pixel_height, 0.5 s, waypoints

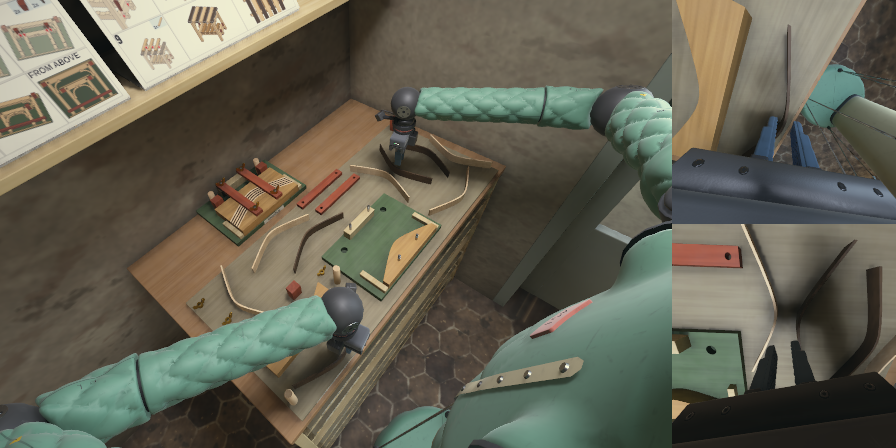R 169 801 866, 0 100 -1, 42 1 91, 20. L -25 839 268, -1 100 0, 89 0 -46, 20. Base. Camera 914, -4 80 60, 100 5 0

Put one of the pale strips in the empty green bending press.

R389164075501532500500 L342344074 B500500499
